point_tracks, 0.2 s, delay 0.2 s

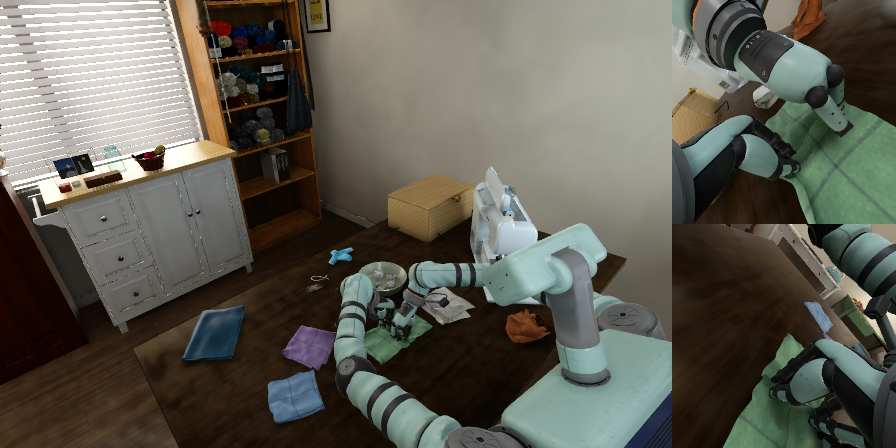R 202 340 1102, 10 87 47, -83 34 -45, 1, tips 11 30 105, 17 41 105, 4 45 105. L 158 312 1160, 7 89 46, -83 31 -46, 0, tips 13 -30 105, 19 -42 106, 4 -41 106. Base. Camera 845, -8 -88 -47
0: (402.2, 306.1, 1.045)
1: (405.4, 335.4, 1.106)
2: (400.3, 338.8, 1.097)
3: (0.011, 0.030, 0.105)
4: (0.017, 0.041, 0.105)
5: (0.004, 0.045, 0.105)
10: (384.9, 291.9, 1.105)
11: (382.9, 323.9, 1.155)
12: (387.7, 321.1, 1.164)
13: (0.013, -0.030, 0.105)
14: (0.019, -0.042, 0.106)
15: (0.004, -0.041, 0.106)
base: (0.000, 0.000, 0.000)

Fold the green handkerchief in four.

0: (402.1, 300.7, 1.038)
1: (405.3, 330.6, 1.099)
2: (400.3, 333.8, 1.090)
3: (0.014, 0.045, 0.100)
4: (0.017, 0.034, 0.102)
5: (0.004, 0.041, 0.103)
10: (384.1, 287.1, 1.097)
11: (382.1, 319.5, 1.147)
12: (387.2, 316.7, 1.156)
13: (0.014, -0.046, 0.100)
14: (0.017, -0.031, 0.101)
15: (0.004, -0.035, 0.103)
